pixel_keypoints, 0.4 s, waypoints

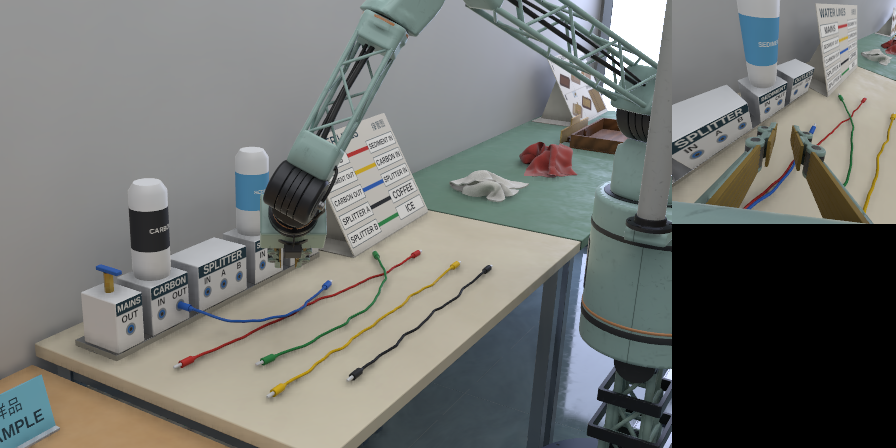R -97 67 1766, -9 36 93, 100 0 10, 29. Camera 748, 2 -95 -32

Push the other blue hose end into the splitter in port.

R469523552475551552496555540
